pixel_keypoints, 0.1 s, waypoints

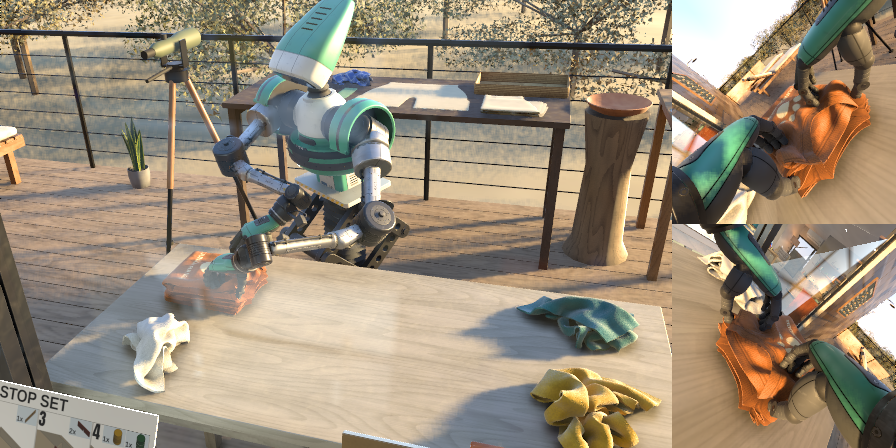R -234 103 1752, -21 90 39, -92 -4 -40, 50, tips 15 14 124, 21 79 125, 4 79 125, -13 80 121, -28 81 109. L -274 164 1641, -16 81 57, 73 48 -48, 51, tips 15 -14 124, 21 -79 125, 4 -80 125, -12 -79 122, -28 -82 109. Base. Camera 1733, -4 -89 -45

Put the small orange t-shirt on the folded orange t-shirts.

R423496498428554498406554500t500500500i500501500m500500499r500499500l500500500 L398540498405606497385583499t500504499i500500500m500500500r500500500l500500500 B500500500
